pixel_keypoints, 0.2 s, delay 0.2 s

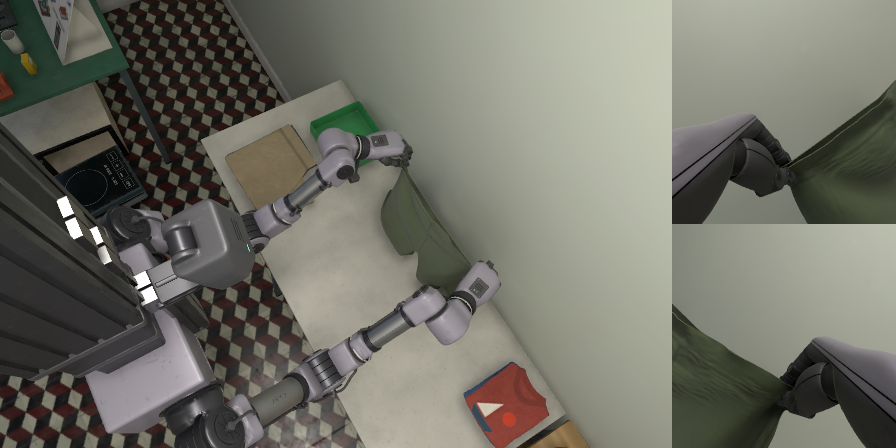R 352 115 1290, 28 -9 96, 62 -74 -25, 0, tips 10 43 124, 21 50 126, 5 54 127, -11 47 121, -28 48 109. L 183 -166 1393, 50 27 82, -84 38 38, 0, tips 15 -38 125, 21 -51 126, 5 -51 127, -11 -47 122, -28 -48 109. Base. Camera 1641, 6 -37 -93

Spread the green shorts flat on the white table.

R607611539605603537612592537t513545470i498472485m500482490r500500500l500501500 L523416535537442533543439534t508453470i498530484m500516490r499499500l500500500 B500500500
